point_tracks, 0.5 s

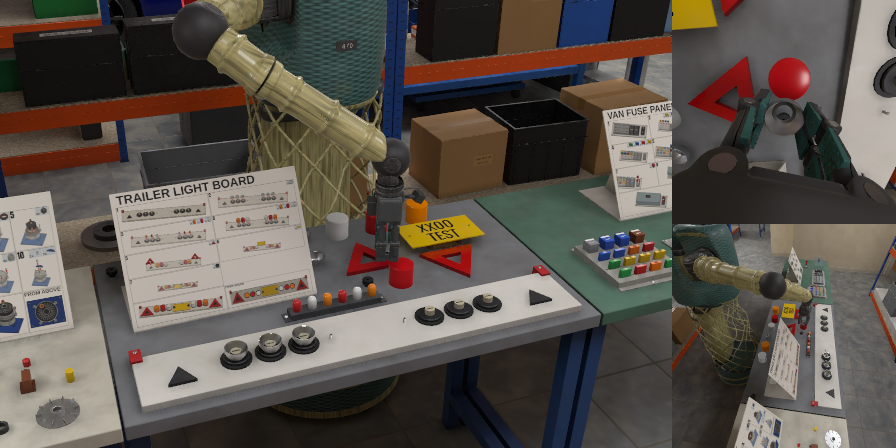R 118 56 1870, -1 87 50, 0 50 -87, 44. Base. Camera 1058, 1 -87 -49
0: (387.8, 201.6, 1.810)
1: (384.8, 240.1, 1.897)
2: (386.4, 254.4, 1.842)
base: (0.000, 0.000, 0.000)

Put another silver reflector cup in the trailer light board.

0: (422.7, 230.6, 1.706)
1: (415.4, 271.7, 1.788)
2: (423.7, 284.9, 1.742)
